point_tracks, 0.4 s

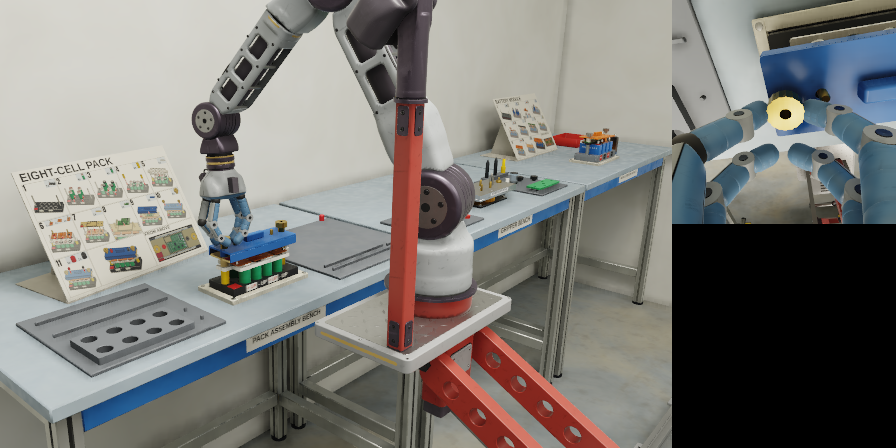R -231 31 1398, 6 98 21, 76 -18 62, 21, tips 18 -17 147, 18 20 147, -18 10 144, -18 -12 144. Base. Camera 1430, 1 -96 -29
0: (221.4, 181.8, 1.373)
1: (218.3, 239.5, 1.385)
2: (235.1, 235.7, 1.410)
3: (0.018, -0.017, 0.147)
4: (0.018, 0.020, 0.147)
5: (-0.018, 0.010, 0.144)
6: (-0.018, -0.012, 0.144)
base: (0.000, 0.000, 0.000)

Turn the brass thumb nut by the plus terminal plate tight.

0: (218.8, 181.9, 1.373)
1: (213.6, 237.8, 1.396)
2: (225.8, 238.3, 1.393)
3: (0.019, -0.014, 0.146)
4: (0.018, 0.015, 0.146)
5: (-0.018, 0.007, 0.143)
6: (-0.018, -0.009, 0.143)
